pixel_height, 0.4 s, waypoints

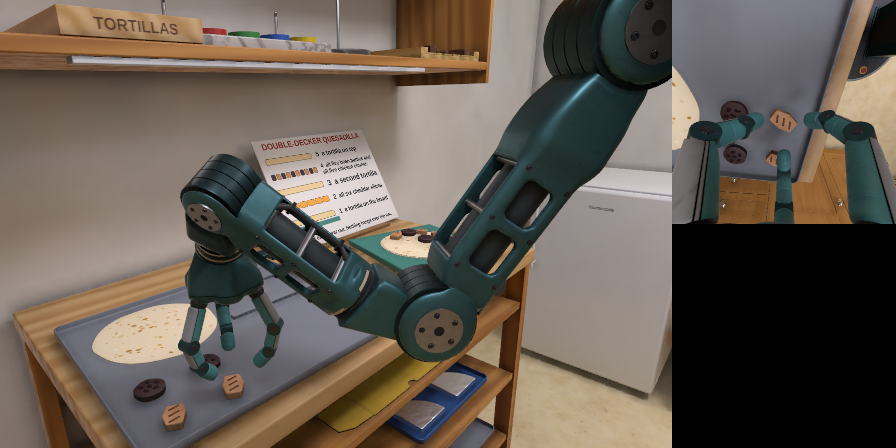R -144 328 509, 1 100 1, 39 0 -92, 54, tips 0 -35 152, 31 18 152, -31 18 152. Base. Camera 384, -1 28 96, 100 3 0

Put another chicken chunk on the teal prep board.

R231371033499508501499t500501500i499499500m501499500 B500500500
